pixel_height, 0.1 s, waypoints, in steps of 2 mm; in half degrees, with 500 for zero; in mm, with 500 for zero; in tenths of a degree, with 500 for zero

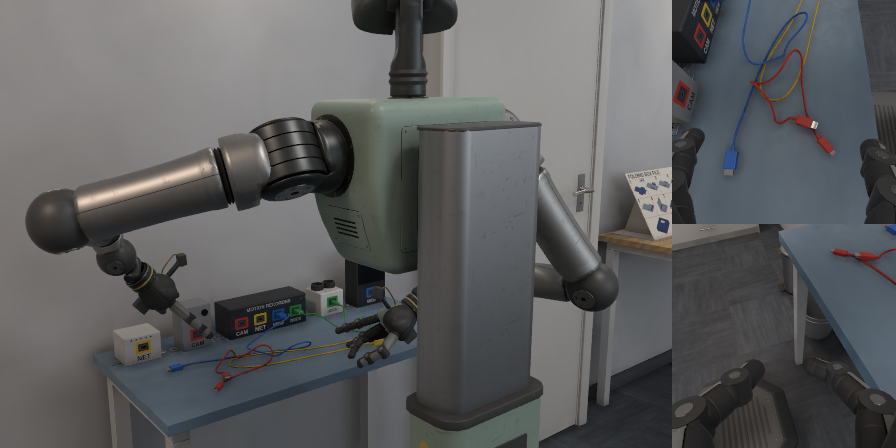R 42 567 1378, -76 57 -30, -37 0 93, 30, tips 0 -25 145, 23 103 129, 0 23 147, -23 102 129. L -324 497 1425, 50 74 45, 59 9 -80, 126, tips 0 74 146, 23 -102 129, 0 -73 147, -23 -101 130. Base. Camera 1423, 0 20 98, 100 1 0

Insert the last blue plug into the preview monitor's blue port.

R357355429500500499504t500497500i500500501m500504500r500500501 L190320463500502500500t500498500i500500501m500502500r500498498 B500500500
